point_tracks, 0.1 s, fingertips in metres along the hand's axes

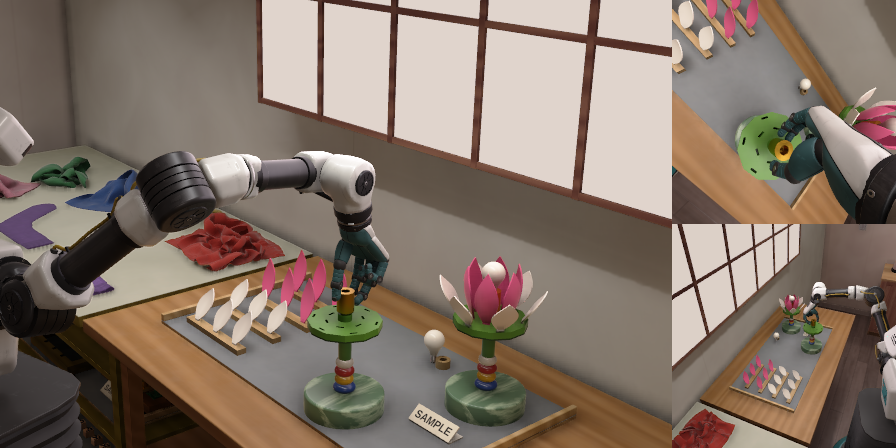R 17 125 1704, -26 97 0, 55 15 82, 39, tips 15 20 125, 24 74 125, 6 74 126, -10 40 66, -22 39 60. Base. Camera 915, 1 -94 -33
0: (362.1, 228.1, 1.704)
1: (335.5, 292.2, 1.679)
2: (353.6, 295.1, 1.728)
3 thumb: (0.015, 0.020, 0.125)
4 index: (0.024, 0.074, 0.125)
5 middle: (0.006, 0.074, 0.126)
6 ring: (-0.010, 0.040, 0.066)
7 little: (-0.022, 0.039, 0.060)
base: (0.000, 0.000, 0.000)

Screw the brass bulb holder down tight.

0: (350.2, 226.3, 1.712)
1: (341.8, 293.5, 1.674)
2: (346.8, 294.1, 1.732)
5 middle: (0.006, 0.073, 0.126)
7 little: (-0.021, 0.039, 0.060)
